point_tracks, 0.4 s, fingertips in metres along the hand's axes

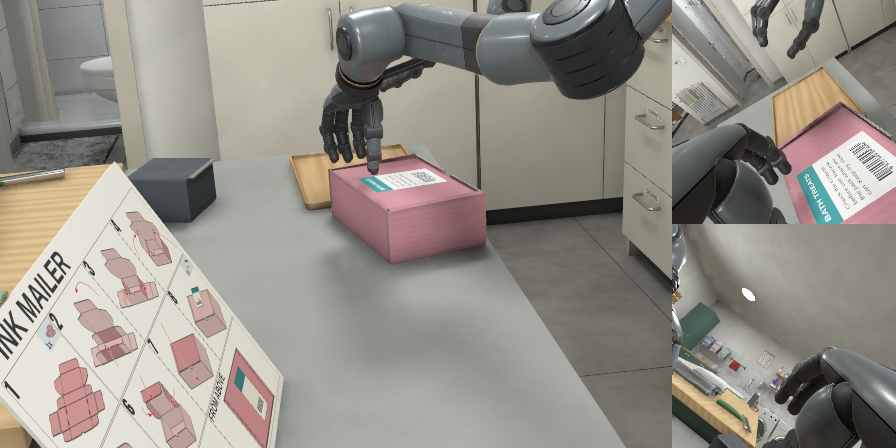R 67 -250 1627, -75 67 0, -61 -68 -41, 38, tips 17 20 124, 26 74 124, 6 74 124, -15 74 121. L 40 -98 1446, 11 92 38, 36 32 -88, 54, tips 16 -12 124, 27 -82 125, 6 -83 125, -16 -82 121. Base. Camera 1321, -7 -94 -35
0: (430.7, 21.0, 1.628)
1: (386.4, 83.0, 1.639)
2: (365.5, 56.5, 1.615)
3 thumb: (0.017, 0.020, 0.124)
4 index: (0.026, 0.074, 0.124)
5 middle: (0.006, 0.074, 0.124)
6 ring: (-0.015, 0.074, 0.121)
10: (354.4, 75.2, 1.401)
11: (372.6, 162.5, 1.414)
12: (353.1, 149.3, 1.479)
13 thumb: (0.016, -0.012, 0.124)
14 index: (0.027, -0.082, 0.125)
15 middle: (0.006, -0.083, 0.125)
16 ring: (-0.016, -0.082, 0.121)
base: (0.000, 0.000, 0.000)

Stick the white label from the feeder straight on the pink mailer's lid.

0: (430.8, 17.7, 1.626)
1: (392.0, 86.8, 1.644)
2: (359.7, 45.9, 1.607)
3 thumb: (0.017, 0.004, 0.124)
4 index: (0.027, 0.089, 0.124)
5 middle: (0.006, 0.090, 0.124)
6 ring: (-0.016, 0.090, 0.121)
10: (353.7, 55.7, 1.337)
11: (376.7, 150.8, 1.332)
12: (346.6, 132.5, 1.429)
13 thumb: (0.016, 0.007, 0.124)
14 index: (0.029, -0.100, 0.125)
15 middle: (0.006, -0.101, 0.125)
16 ring: (-0.018, -0.100, 0.121)
